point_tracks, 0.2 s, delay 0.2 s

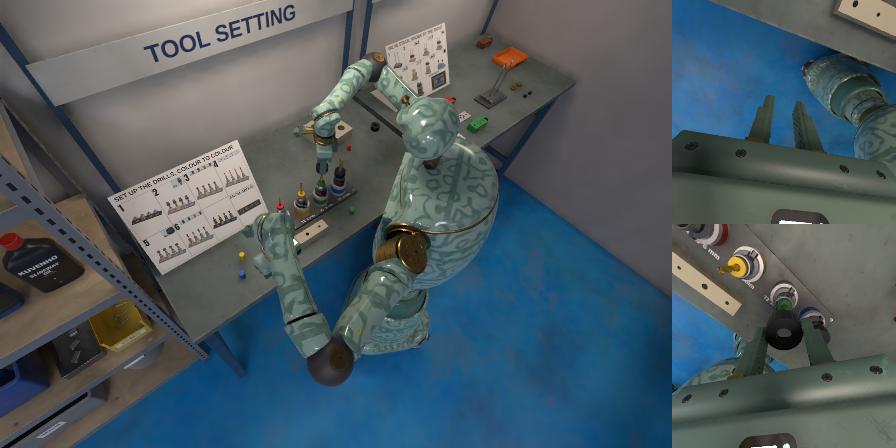R -47 -202 1165, -8 55 83, -8 -83 55, 42. L -148 130 898, -7 56 83, 71 -55 43, 24. Base. Camera 1069, 7 -55 -83
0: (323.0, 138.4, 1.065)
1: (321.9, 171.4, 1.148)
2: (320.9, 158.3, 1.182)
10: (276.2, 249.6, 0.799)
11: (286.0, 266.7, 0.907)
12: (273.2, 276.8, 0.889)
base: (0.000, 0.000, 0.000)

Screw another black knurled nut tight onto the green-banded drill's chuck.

0: (322.5, 148.0, 1.100)
1: (321.3, 178.3, 1.185)
2: (320.5, 167.5, 1.213)
10: (276.1, 249.5, 0.799)
11: (286.0, 266.7, 0.907)
12: (273.2, 276.7, 0.889)
